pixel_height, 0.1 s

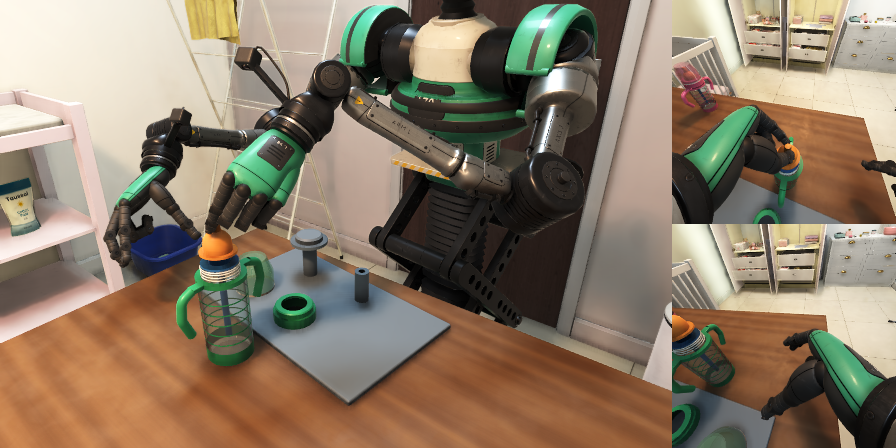R -285 348 676, 44 77 -47, -72 -1 -69, 96, tips 15 -12 123, 23 106 124, 6 106 125, -10 40 67, -21 39 59. L -154 250 548, -58 81 10, 17 0 99, 2, tips 15 -34 125, 16 -57 126, 6 -44 71, -10 -41 63, -21 -39 57. Base. Camera 461, 0 42 91, 100 1 0

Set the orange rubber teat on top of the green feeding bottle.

R160243113t500500500i500500500m500500500r500500500l500500500 L216226203500500500498t500497499i500503499m500500500r500500500l500500500 B500500500
